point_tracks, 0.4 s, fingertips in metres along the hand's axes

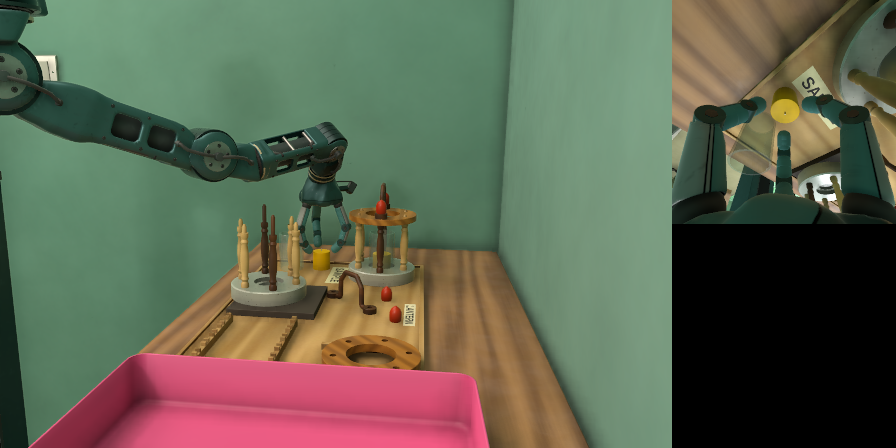R -34 46 1351, -1 98 21, 21 21 -96, 49, tips 0 -33 152, 29 16 153, -28 16 152. Base. Camera 387, 1 -98 -21
0: (319.8, 190.2, 1.326)
1: (316.8, 240.1, 1.384)
2: (322.5, 247.6, 1.318)
3 thumb: (0.000, -0.033, 0.152)
4 index: (0.029, 0.016, 0.153)
5 middle: (-0.028, 0.016, 0.152)
base: (0.000, 0.000, 0.000)

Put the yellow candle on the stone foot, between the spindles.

0: (320.3, 198.3, 1.329)
1: (317.1, 247.7, 1.387)
2: (322.8, 255.6, 1.321)
4 index: (0.028, 0.016, 0.152)
5 middle: (-0.029, 0.017, 0.152)
